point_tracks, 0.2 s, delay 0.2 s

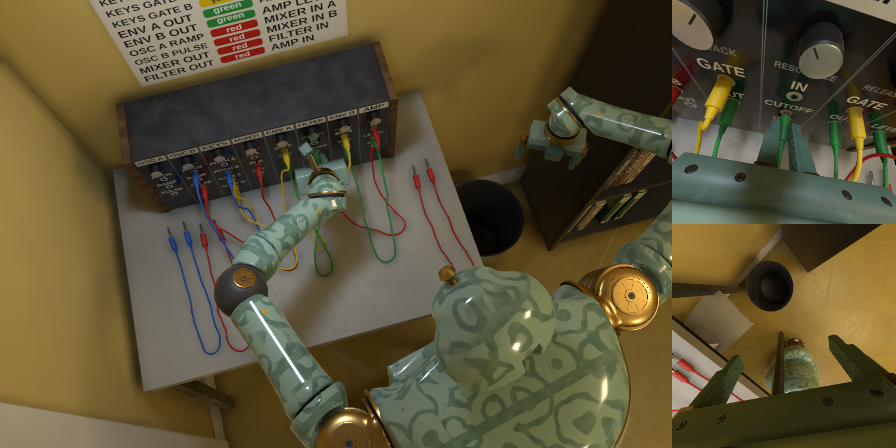R 476 -148 1426, 6 36 93, 97 20 -14, 110. L -41 -145 1444, -11 -44 89, 97 -23 0, 12. Base. Camera 2227, -6 -36 -93
0: (558.2, 131.9, 1.314)
1: (515.2, 152.5, 1.435)
2: (573.2, 163.3, 1.416)
10: (322.2, 180.1, 1.338)
11: (324.2, 158.6, 1.444)
12: (310.6, 161.9, 1.444)
base: (0.000, 0.000, 0.000)

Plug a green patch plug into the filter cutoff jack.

0: (557.7, 131.4, 1.315)
1: (514.8, 152.2, 1.436)
2: (572.8, 162.9, 1.418)
10: (320.1, 172.6, 1.346)
11: (319.4, 152.1, 1.452)
12: (310.9, 154.1, 1.452)
